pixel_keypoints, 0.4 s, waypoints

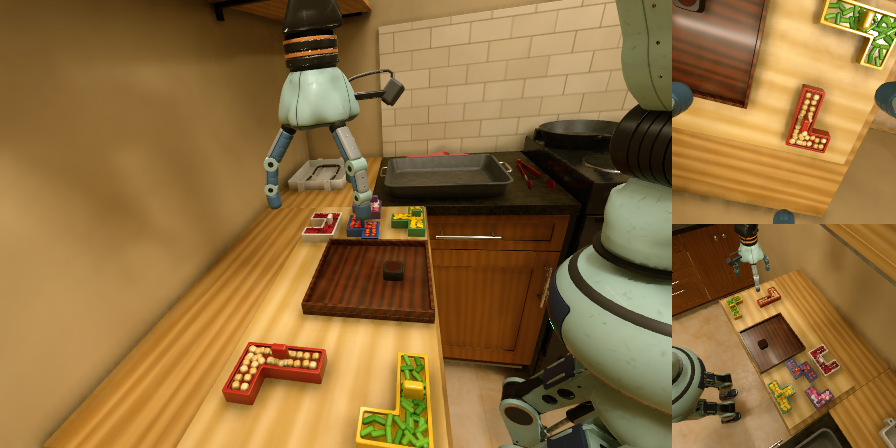R -9 -43 414, 11 88 46, -45 45 -77, 129, tips 0 -73 147, 63 36 147, -63 36 147. Base. Camera 439, -11 -88 -46

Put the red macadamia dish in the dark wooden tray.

R448425553481514528442587571t500509500i487493500m513493500
